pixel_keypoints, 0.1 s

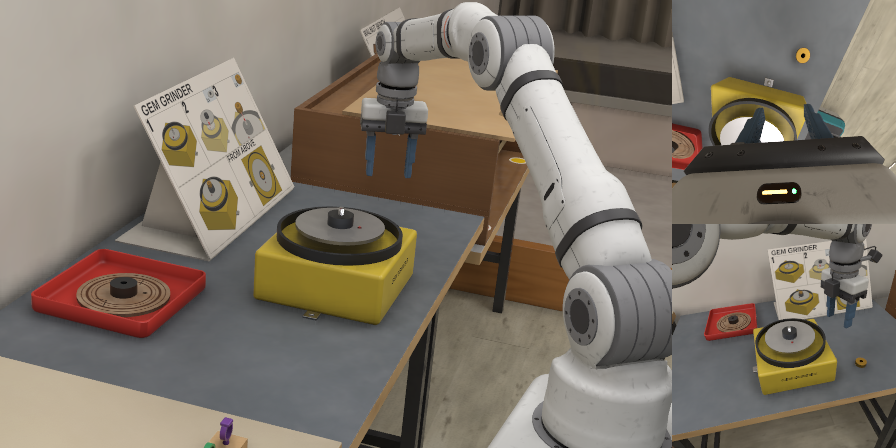R 93 -96 1830, -7 93 37, 100 6 5, 56. Camera 1597, 7 -92 -38

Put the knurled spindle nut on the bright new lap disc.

R572329524544423524586427523
